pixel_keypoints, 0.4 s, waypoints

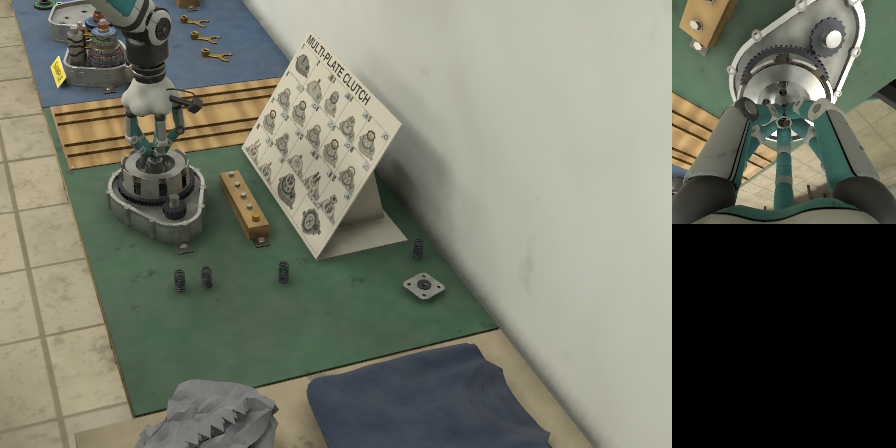R -346 -146 1770, -5 81 58, -98 5 -17, 15, tips 0 -15 146, 15 -5 146, 9 13 146, -9 12 146, -14 -5 145. Base. Camera 1859, 6 -81 -58

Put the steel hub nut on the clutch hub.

R315307503324390502314391504t500512493i482508488m492483489r509487491l514505492
